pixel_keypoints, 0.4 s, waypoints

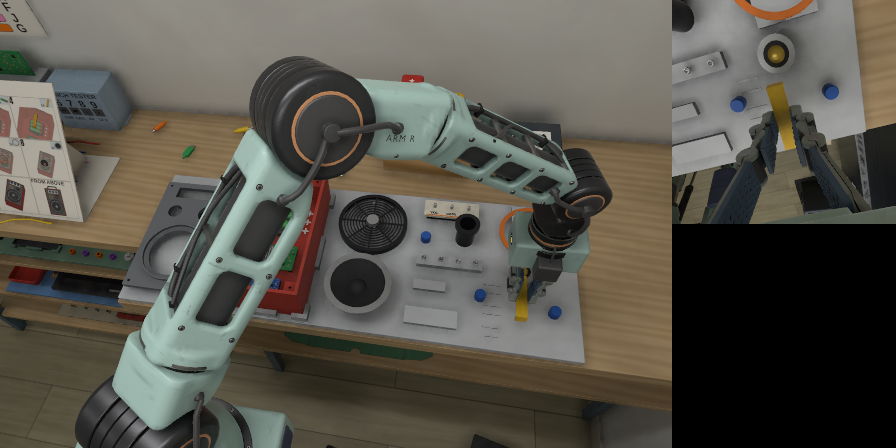R 311 111 832, 9 56 82, 98 10 -18, 17. Base. Camera 862, -9 -56 -82

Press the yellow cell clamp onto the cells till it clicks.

R612470520596531516614534518 B500500500
